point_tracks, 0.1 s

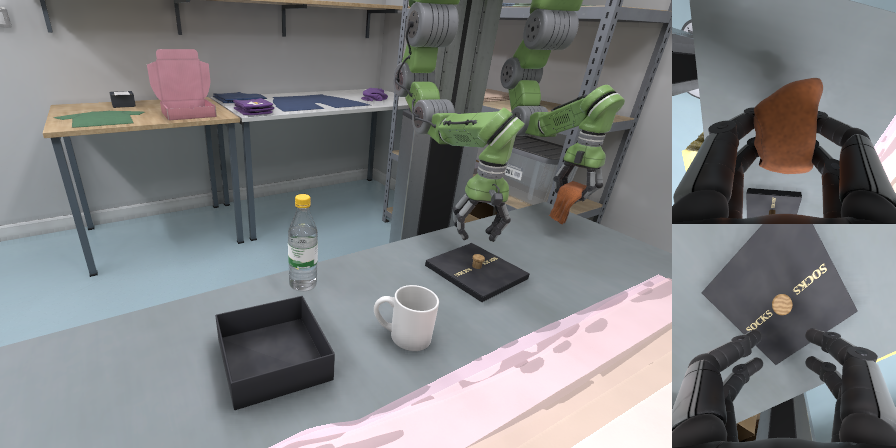R 348 19 989, -4 88 47, -100 -6 3, 49, tips 19 -32 147, 18 32 147, -18 34 147, -18 -34 147. L 670 -81 1140, -4 89 45, 63 37 -68, 21, tips 18 22 146, 18 -15 146, -18 -16 147, -18 15 147. Base. Camera 538, 3 -89 -45
0: (486.7, 185.4, 0.934)
1: (490.3, 231.5, 0.988)
2: (462.2, 229.8, 0.991)
3: (0.019, -0.032, 0.147)
4: (0.018, 0.032, 0.147)
5: (-0.018, 0.034, 0.147)
6: (-0.018, -0.034, 0.147)
10: (584.7, 153.3, 1.087)
11: (578.9, 196.7, 1.126)
12: (564.0, 192.1, 1.154)
13: (0.018, 0.022, 0.146)
14: (0.018, -0.015, 0.146)
15: (-0.018, -0.016, 0.147)
16: (-0.018, 0.015, 0.147)
base: (0.000, 0.000, 0.000)

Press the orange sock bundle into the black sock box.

0: (489.3, 192.4, 0.916)
1: (493.3, 239.2, 0.969)
2: (464.4, 237.6, 0.971)
4: (0.018, 0.033, 0.147)
5: (-0.018, 0.034, 0.146)
10: (584.7, 153.3, 1.087)
11: (578.8, 196.7, 1.126)
12: (564.0, 192.1, 1.154)
16: (-0.018, 0.014, 0.146)
